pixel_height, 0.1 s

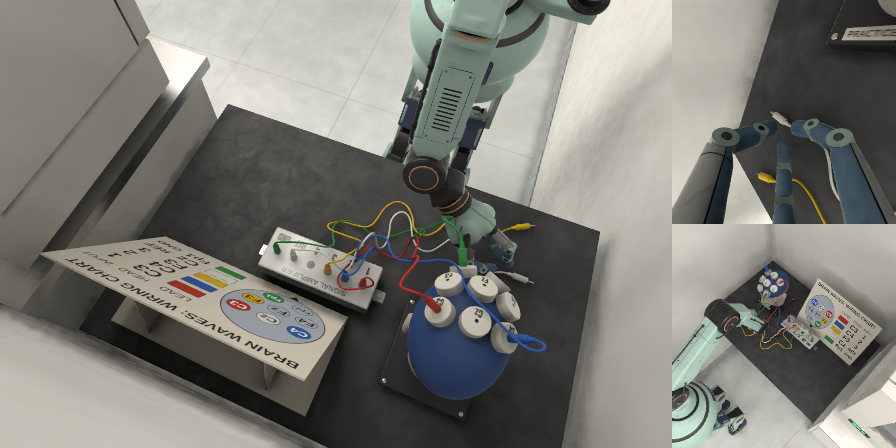R 308 785 287, 63 64 -45, -52 77 37, 19, tips 0 -18 147, 15 9 147, -15 9 147. Base. Camera 839, -1 91 42, 100 1 0

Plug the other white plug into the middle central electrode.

R499260052500501501500t500500500i500500500m500500500 B500500500
